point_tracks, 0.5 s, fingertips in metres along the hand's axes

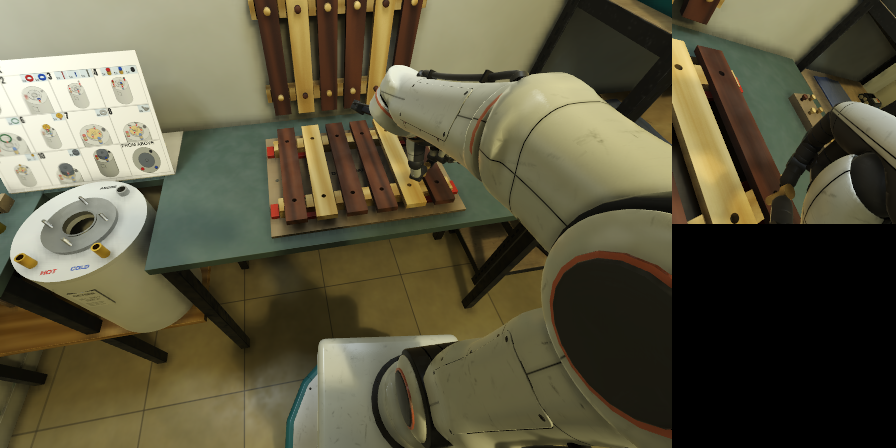R 219 -127 717, 15 60 78, 70 -63 35, 2, tips 25 50 154, 26 82 156, 9 64 89, -15 61 79, -31 60 72. Camera 603, 0 -58 -81
0: (431.8, 127.3, 0.622)
1: (423.8, 172.6, 0.713)
2: (429.2, 167.5, 0.720)
3 thumb: (0.025, 0.050, 0.154)
4 index: (0.026, 0.082, 0.156)
5 middle: (0.009, 0.064, 0.089)
6 ring: (-0.015, 0.061, 0.079)
7 little: (-0.031, 0.060, 0.072)

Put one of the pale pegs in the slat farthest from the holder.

0: (370.6, 133.9, 0.612)
1: (369.9, 179.4, 0.702)
2: (375.5, 174.5, 0.709)
3 thumb: (0.026, 0.057, 0.151)
4 index: (0.027, 0.074, 0.153)
6 ring: (-0.015, 0.062, 0.079)
7 little: (-0.030, 0.059, 0.073)
